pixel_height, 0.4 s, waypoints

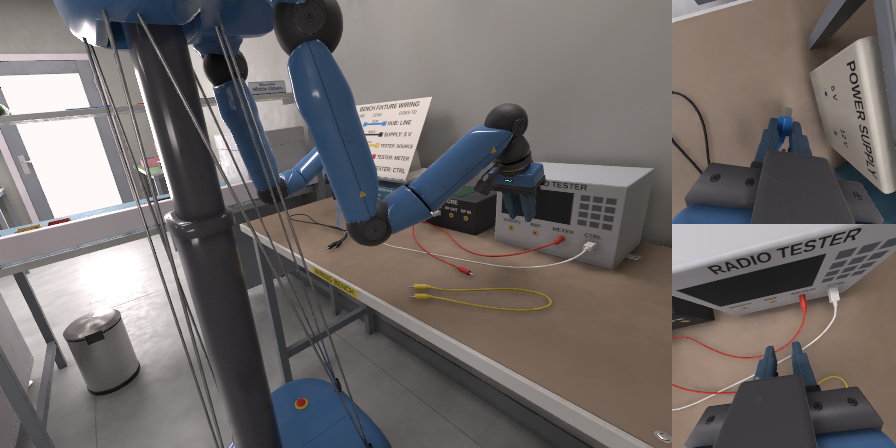R 393 270 717, 33 92 24, 58 0 -82, 24. L -31 339 1328, -2 95 30, 99 -3 16, 19. Base. Camera 403, -4 33 94, 99 11 0

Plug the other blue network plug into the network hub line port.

R521212133 L342188100482542479481 B500500500
